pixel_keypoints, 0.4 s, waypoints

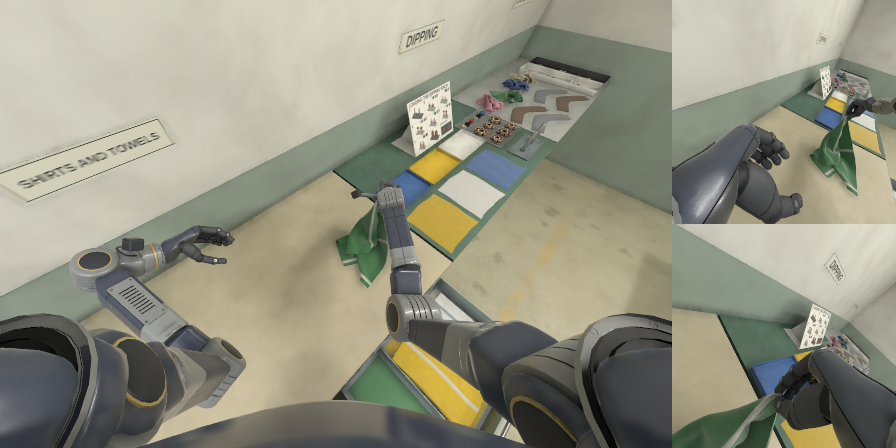R 170 -92 857, 4 37 93, 20 -91 35, 0, tips 15 43 123, 20 58 126, 4 56 124, -13 51 122, -28 53 109. L -298 69 602, 76 38 52, 0 81 -58, 47, tips 15 -16 125, 21 -78 126, 4 -78 126, -12 -78 122, -28 -80 109. Base. Head 0 54. Camera 1672, 0 -58 -81

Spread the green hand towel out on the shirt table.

R546452547t502512495i500487495m500498498r500500500l500500500 L348527563391567554398531558t500500500i500500500m500500500r500500500l500500500 B500500500 E501500
